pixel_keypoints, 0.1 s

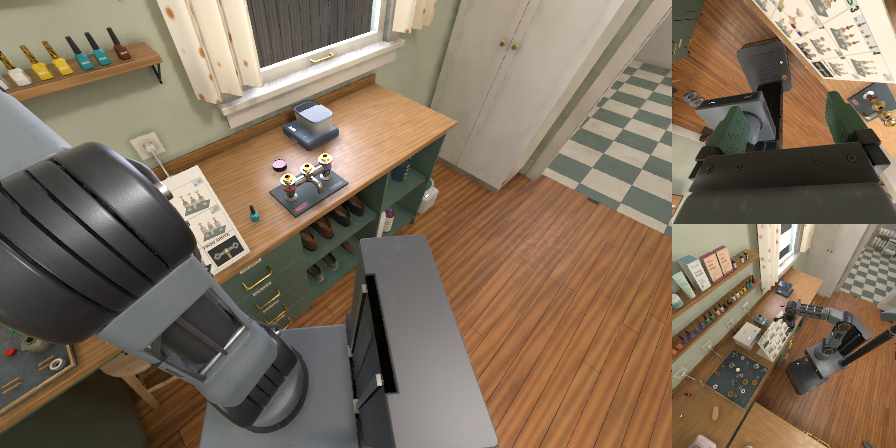R -437 -26 447, 0 62 79, -9 -78 61, 94. Base. Head -95 52. Camera 739, 0 -62 -79

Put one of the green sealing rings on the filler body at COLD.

R169386500 B518500513 E501500
